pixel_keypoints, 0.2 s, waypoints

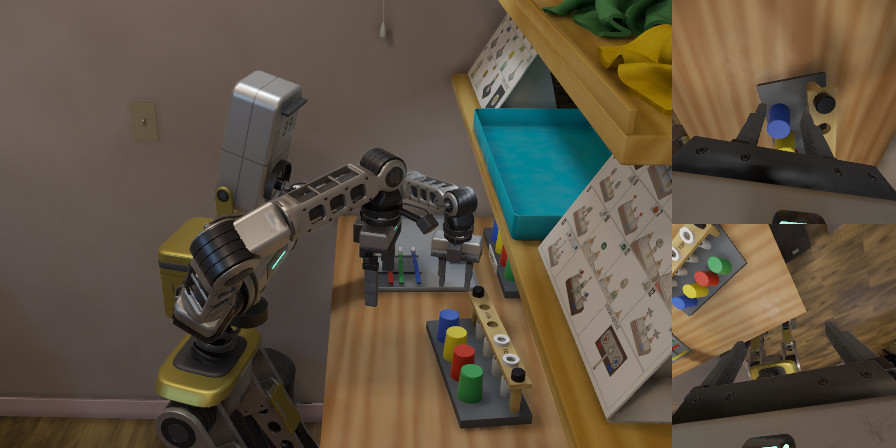R 76 99 1346, 1 89 46, -29 44 -85, 110. L 278 137 1817, 1 89 45, 95 14 -29, 48. Base. Camera 1932, -1 -89 -46

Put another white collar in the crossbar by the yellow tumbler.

R544492500551557500533613500 L609505528620574528592568527 B500500500
